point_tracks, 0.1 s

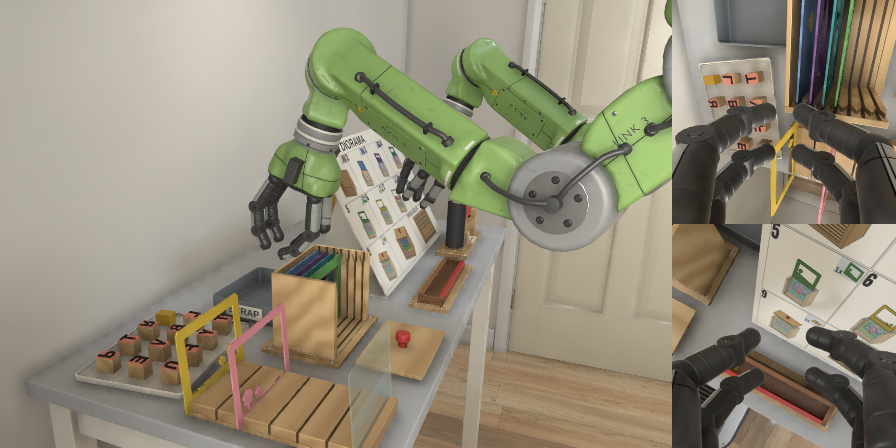R 142 -55 1036, -43 88 21, -11 -29 95, 34, tips 18 -25 147, 18 25 147, -18 25 147, -18 -25 147. L -75 24 788, -32 85 41, 86 44 -25, 12, tips 19 14 147, 18 -14 147, -18 -14 146, -18 14 146. Base. Camera 427, 1 -96 -29
0: (442.8, 133.5, 1.010)
1: (415.9, 196.5, 1.010)
2: (408.7, 189.6, 1.062)
3: (0.018, -0.025, 0.147)
4: (0.018, 0.025, 0.147)
5: (-0.018, 0.025, 0.147)
6: (-0.018, -0.025, 0.147)
10: (306.9, 163.5, 0.739)
11: (290.7, 245.6, 0.784)
12: (271.6, 235.3, 0.792)
13: (0.019, 0.014, 0.147)
14: (0.018, -0.014, 0.147)
15: (-0.018, -0.014, 0.146)
16: (-0.018, 0.014, 0.146)
base: (0.000, 0.000, 0.000)

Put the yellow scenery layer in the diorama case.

0: (442.6, 133.6, 1.011)
1: (415.7, 196.6, 1.010)
2: (408.6, 189.7, 1.062)
3: (0.018, -0.025, 0.146)
10: (266.7, 166.9, 0.706)
11: (260.2, 255.6, 0.745)
12: (240.1, 247.0, 0.754)
15: (-0.018, -0.015, 0.146)
